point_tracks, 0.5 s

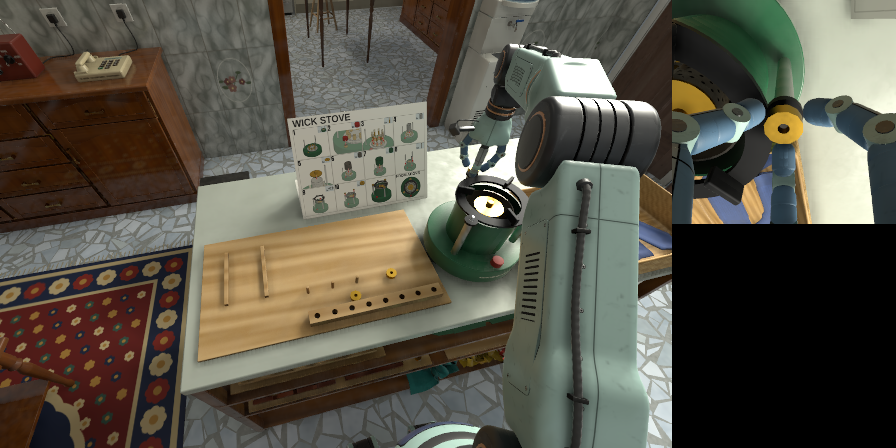R 364 -150 782, 0 65 76, 44 -69 58, 32, tips 0 -24 146, 20 12 147, -21 12 147. Base. Head -12 50. Camera 1534, 0 -64 -77
0: (492.0, 124.8, 0.690)
1: (472.0, 171.7, 0.767)
2: (475.4, 160.3, 0.797)
3: (0.000, -0.024, 0.146)
4: (0.020, 0.012, 0.147)
5: (-0.021, 0.012, 0.147)
base: (0.000, 0.000, 0.000)
head: (-0.211, 0.872)

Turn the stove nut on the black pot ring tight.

0: (492.2, 124.7, 0.690)
1: (482.4, 170.5, 0.769)
2: (465.5, 161.3, 0.794)
3: (0.000, -0.022, 0.147)
4: (0.018, 0.011, 0.147)
5: (-0.018, 0.010, 0.147)
